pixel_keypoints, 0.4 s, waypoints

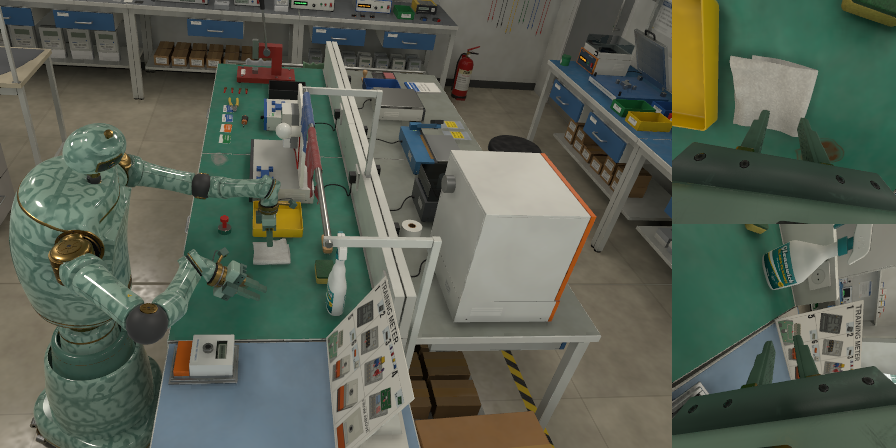R -223 200 1641, 81 41 42, 58 -69 -44, 27. L -234 54 1991, -4 83 56, 11 56 -82, 40. Base. Camera 2107, 9 -81 -58

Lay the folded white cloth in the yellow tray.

R386578500 L433505495434552501434535499 B500500500
